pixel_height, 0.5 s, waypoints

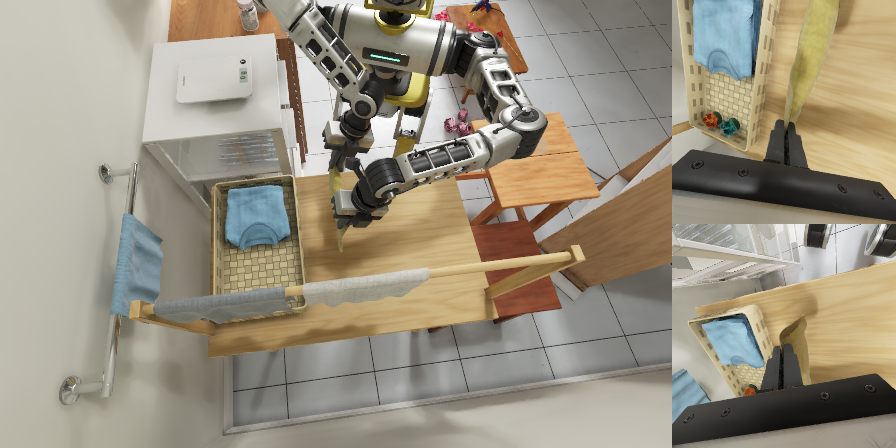R -1 726 477, -33 94 -13, 93 34 12, 3. L 20 727 308, -34 94 -5, 93 35 12, 3. Base. Camera 885, 0 92 39, 100 0 0

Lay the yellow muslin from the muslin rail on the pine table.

R365178062500500496501 L375233061501501495501 B500500500
